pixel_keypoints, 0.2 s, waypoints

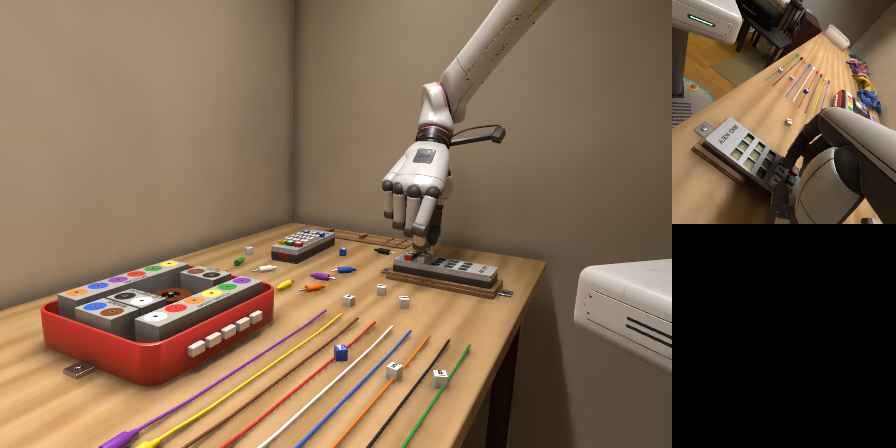R 162 46 894, -3 97 23, -43 20 -88, 12, tips 24 42 155, 25 90 157, 9 62 96, -14 58 84, -31 56 76. Base. Camera 281, 3 -98 -21

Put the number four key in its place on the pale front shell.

R585444432585547427575550439t500501500i500500500m499501507r500499509l501499505 B500500500
